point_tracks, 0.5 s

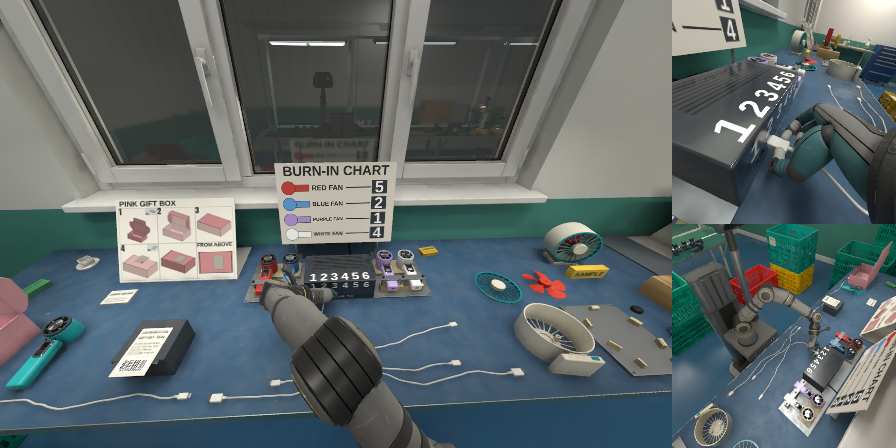R -37 232 717, 3 40 92, 100 -3 -2, 5, tips 14 26 91, 15 50 92, 5 38 53. Base. Camera 618, 0 -85 -53
0: (320.1, 291.0, 0.607)
1: (319.6, 295.5, 0.717)
2: (327.5, 295.3, 0.717)
3: (0.014, 0.026, 0.091)
4: (0.015, 0.050, 0.092)
5: (0.005, 0.038, 0.053)
base: (0.000, 0.000, 0.000)

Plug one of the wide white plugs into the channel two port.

0: (319.8, 287.8, 0.615)
1: (320.3, 292.6, 0.726)
2: (326.5, 292.6, 0.725)
3: (0.018, 0.049, 0.076)
4: (0.020, 0.028, 0.076)
